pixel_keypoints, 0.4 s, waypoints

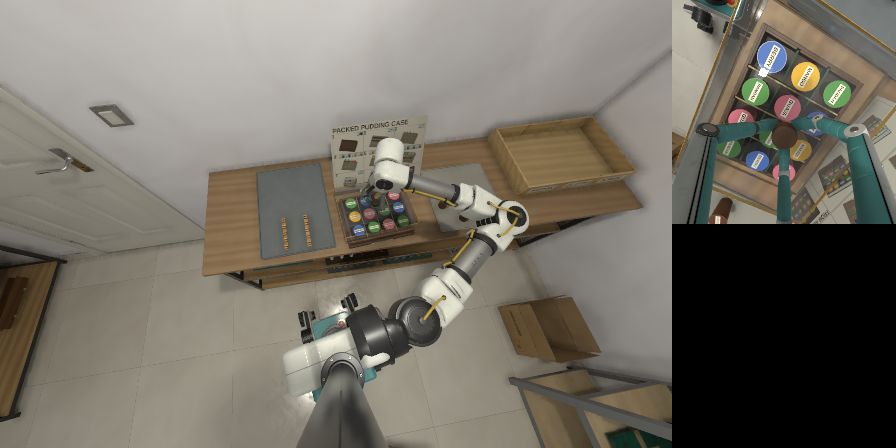R 156 -80 929, 1 39 92, -20 -90 39, 22, tips 0 -17 199, 15 8 199, -16 9 199. Base. Camera 980, 0 -39 -92

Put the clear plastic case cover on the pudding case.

R547448524543475525541466518t500505499i494496498m506495498 B500500500
